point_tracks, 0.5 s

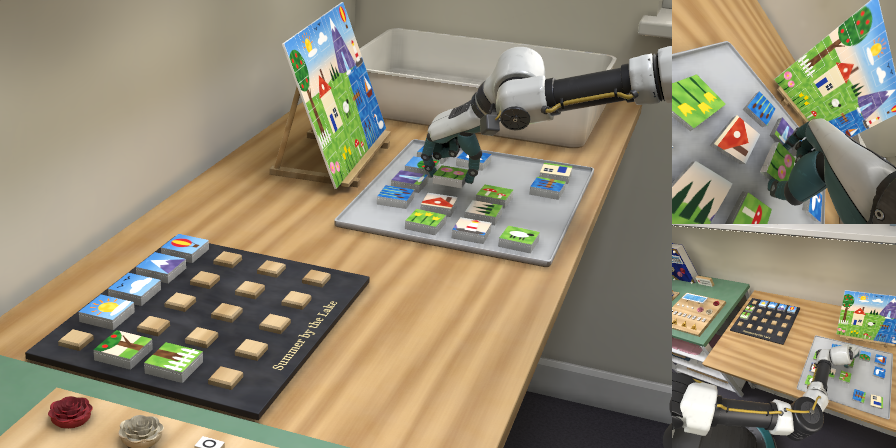R 192 -85 1742, 7 77 64, -93 -18 32, 30, tips 15 16 124, 15 76 125, 6 45 63, -10 43 56, -22 42 51. Base. Camera 686, 3 -91 -42
0: (449.7, 111.9, 1.666)
1: (464.4, 174.5, 1.734)
2: (435.7, 169.6, 1.750)
3: (0.015, 0.016, 0.124)
4: (0.015, 0.076, 0.125)
5: (0.006, 0.045, 0.063)
6: (-0.010, 0.043, 0.056)
7: (-0.022, 0.042, 0.051)
base: (0.000, 0.000, 0.000)

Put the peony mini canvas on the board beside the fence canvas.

0: (423.7, 113.9, 1.579)
1: (431.3, 177.4, 1.655)
2: (409.5, 175.5, 1.660)
3: (0.016, 0.026, 0.123)
4: (0.016, 0.068, 0.124)
5: (0.006, 0.044, 0.063)
6: (-0.011, 0.043, 0.056)
base: (0.000, 0.000, -0.001)
